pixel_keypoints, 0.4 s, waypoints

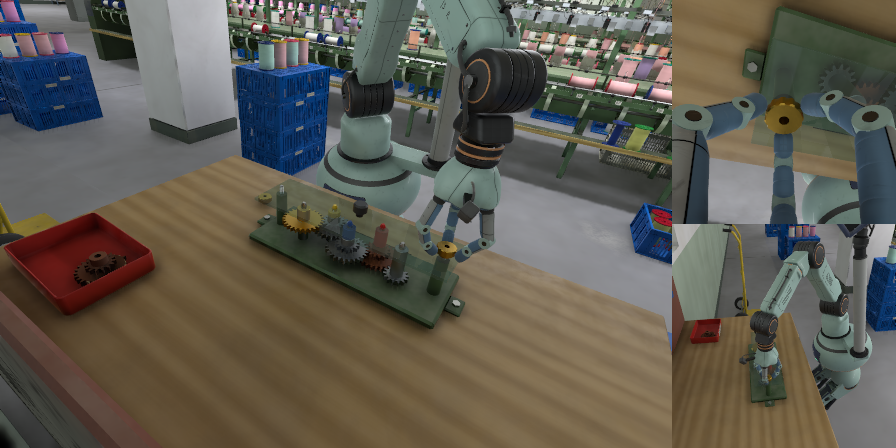R 179 35 568, -8 83 56, -67 -46 58, 33, tips 0 -24 146, 21 12 146, -22 12 147. Base. Camera 446, 8 -83 -55

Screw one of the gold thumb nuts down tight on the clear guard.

R631431502627533532592530469t500498500i501500500m498502500 B500500500
